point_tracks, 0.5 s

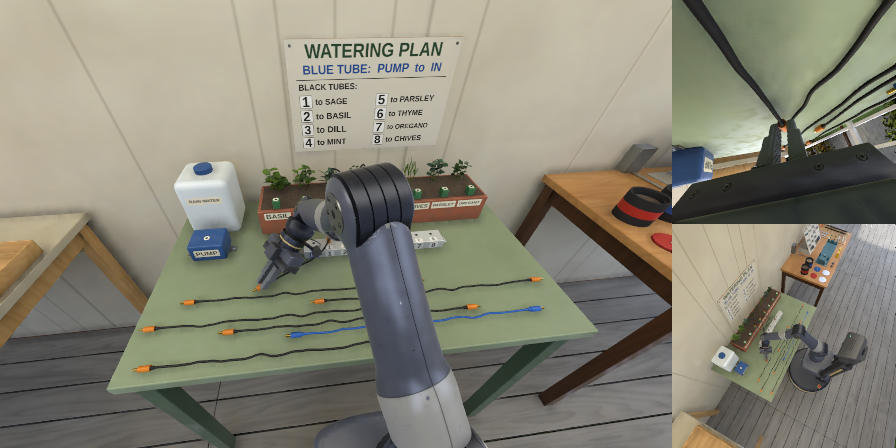R -190 153 704, -56 81 15, 60 53 -60, 12. Base. Head -6 41. Camera 609, 0 -75 -66
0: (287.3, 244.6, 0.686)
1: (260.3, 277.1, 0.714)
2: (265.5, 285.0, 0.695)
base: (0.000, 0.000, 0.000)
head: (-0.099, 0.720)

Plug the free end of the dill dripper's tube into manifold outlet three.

0: (295.1, 224.1, 0.650)
1: (279.5, 262.8, 0.696)
2: (284.0, 267.1, 0.685)
